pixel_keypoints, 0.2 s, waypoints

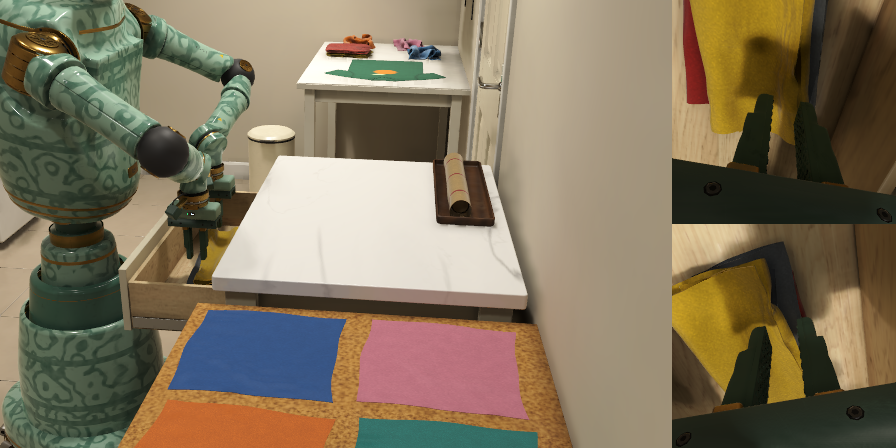R -318 67 1749, -1 92 38, -99 -6 12, 21. L -309 -5 1930, 0 92 39, -99 -5 13, 18. Base. Camera 1461, 2 -92 -38

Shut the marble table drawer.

R359471500367545501349541500 L376429500366494500384497500 B500500500
